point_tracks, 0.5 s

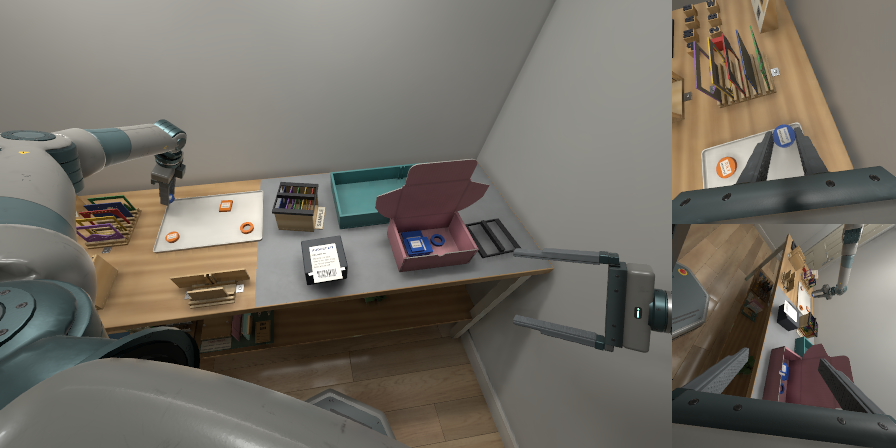R 362 124 533, -72 -3 69, -10 -98 -15, 128. L -574 -94 930, -44 56 70, 0 -78 63, 39. Base. Head 21 51. Camera 735, 0 -62 -78
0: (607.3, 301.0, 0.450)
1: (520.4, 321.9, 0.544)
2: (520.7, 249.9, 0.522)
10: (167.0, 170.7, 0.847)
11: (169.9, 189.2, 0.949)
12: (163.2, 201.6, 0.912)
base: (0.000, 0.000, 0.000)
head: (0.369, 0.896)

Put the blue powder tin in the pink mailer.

0: (607.5, 301.2, 0.449)
1: (520.4, 322.0, 0.544)
2: (520.8, 250.0, 0.521)
10: (184.3, 172.6, 0.809)
11: (187.0, 190.5, 0.915)
12: (179.2, 202.4, 0.881)
head: (0.367, 0.896)
